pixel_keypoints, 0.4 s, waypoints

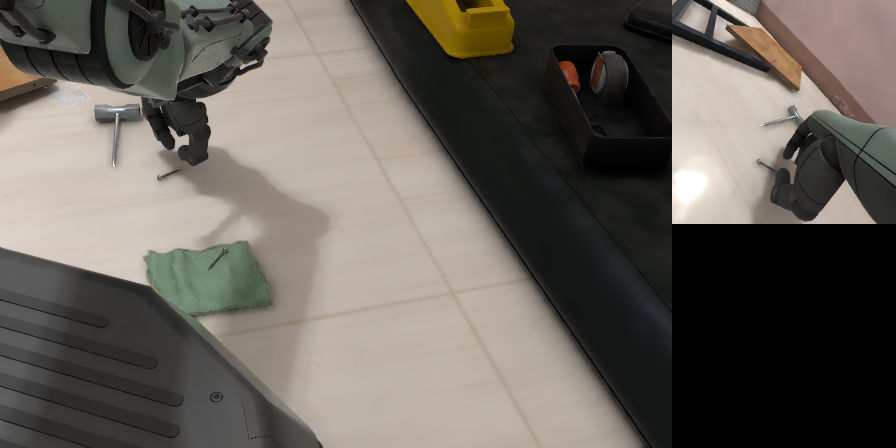R -210 -95 1151, -1 77 64, -65 -50 58, 8, tips 22 37 128, 24 75 131, 8 53 89, -14 48 79. Camera 684, 3 -78 -63

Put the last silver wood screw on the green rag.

R324315507342435506329420508t501500500i500500500m500500500r500500500
